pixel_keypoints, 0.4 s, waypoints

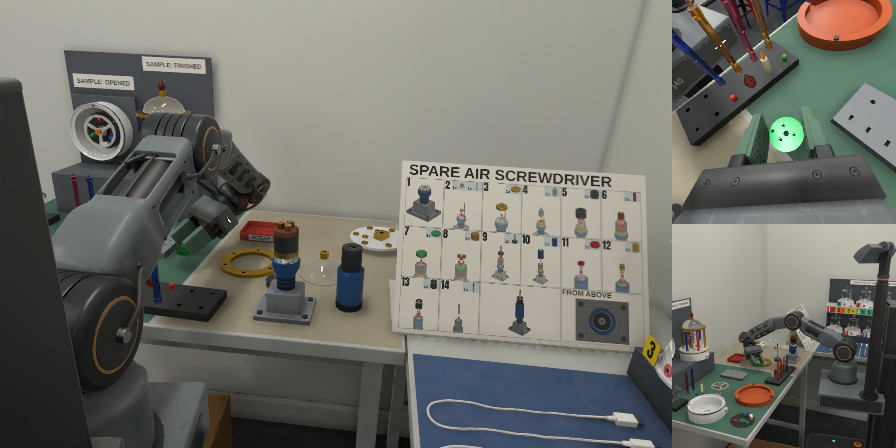R -312 36 942, -63 67 -39, -71 -29 64, 41. Base. Camera 447, 5 -93 -36

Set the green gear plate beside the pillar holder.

R374494489341560487329551473 B500500500
